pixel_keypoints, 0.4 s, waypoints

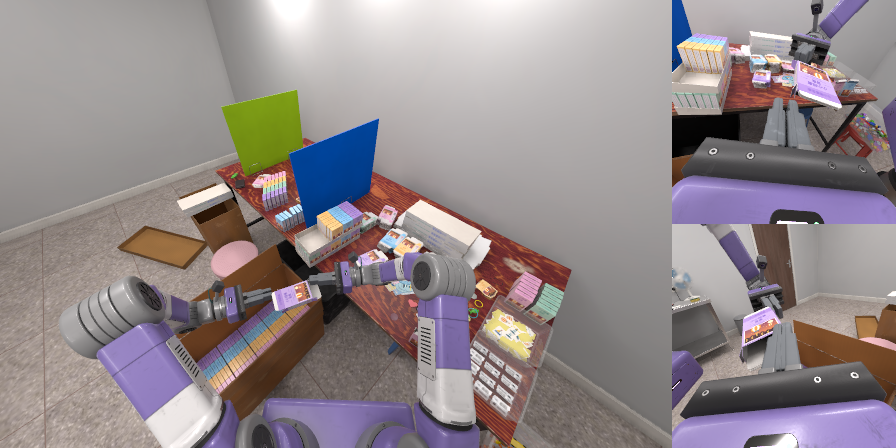R -74 184 735, -99 8 -7, -10 -70 70, 0. L -219 226 722, 89 -16 42, 42 64 -64, 6. Camera 894, 0 -72 -70

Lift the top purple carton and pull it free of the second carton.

R512577500477588495476576505 L396611517437604506435591515
